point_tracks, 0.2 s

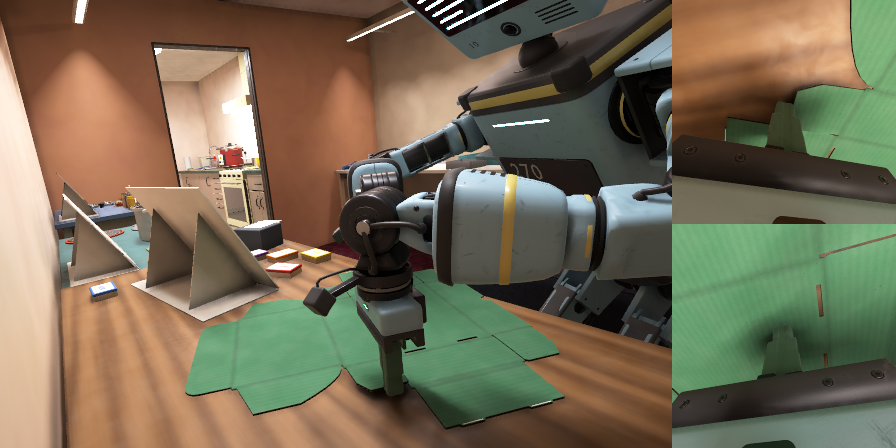R 106 140 769, 11 97 21, -20 -18 96, 0. L 71 198 480, 11 98 19, -21 -16 96, 0. Base. Camera 321, -11 -97 -21
0: (382.9, 235.2, 0.744)
1: (389.5, 295.0, 0.760)
2: (386.2, 291.4, 0.779)
10: (383.3, 290.9, 0.457)
11: (389.3, 377.1, 0.489)
12: (395.0, 386.1, 0.470)
base: (0.000, 0.000, 0.000)

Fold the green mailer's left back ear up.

0: (383.2, 239.1, 0.746)
1: (389.9, 298.7, 0.761)
2: (386.5, 295.1, 0.780)
10: (379.5, 277.9, 0.461)
11: (385.5, 363.4, 0.495)
12: (391.0, 372.1, 0.475)
